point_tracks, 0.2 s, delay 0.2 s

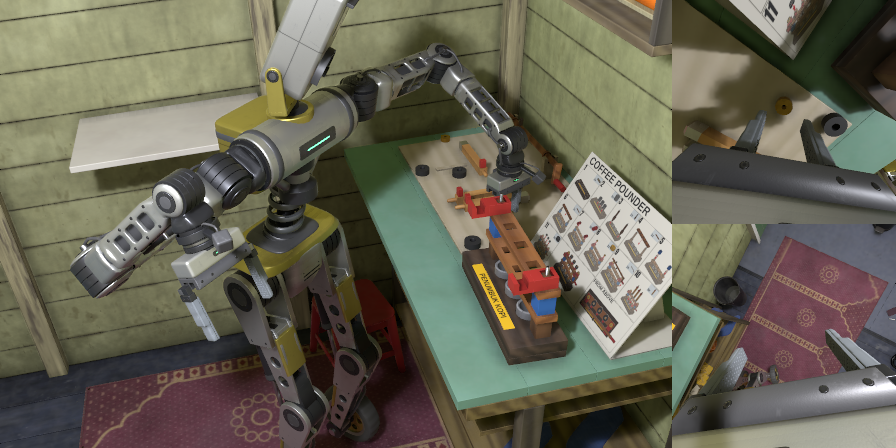R -152 137 1131, 39 88 28, -62 48 -62, 110. L 450 -34 1902, 7 82 56, -83 36 -42, 49. Base. Camera 1162, -7 -82 -57
0: (204.2, 243.8, 1.097)
1: (266.2, 288.1, 1.171)
2: (207.7, 333.9, 1.090)
10: (508.5, 170.7, 1.834)
11: (495.9, 214.6, 1.887)
12: (515.0, 205.5, 1.916)
base: (0.000, 0.000, 0.000)

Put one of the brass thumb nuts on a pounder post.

0: (204.4, 243.7, 1.097)
1: (266.2, 288.1, 1.171)
2: (207.7, 333.8, 1.090)
10: (508.1, 179.1, 1.848)
11: (495.6, 222.5, 1.901)
12: (514.5, 213.3, 1.930)
